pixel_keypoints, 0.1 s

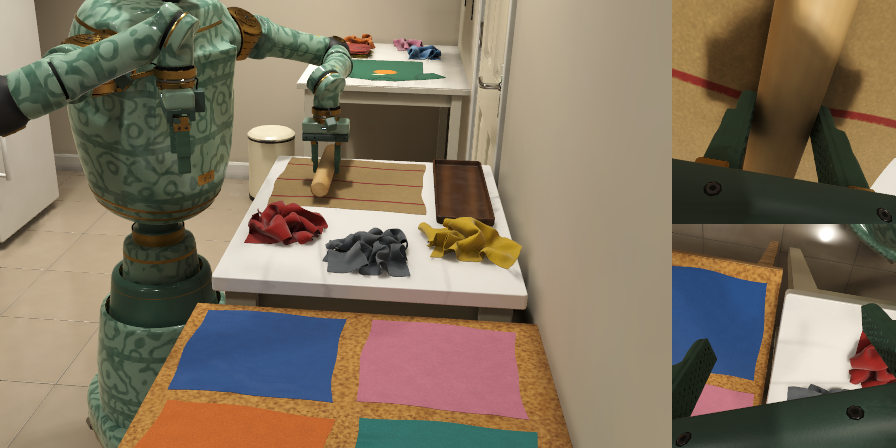R -267 -117 1310, -2 93 37, -29 -36 89, 110. L -25 -138 1883, 0 92 38, -100 -4 8, 41. Base. Camera 1461, 2 -92 -38

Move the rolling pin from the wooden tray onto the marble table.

R340293500 L489345500485415499493416501 B500500500
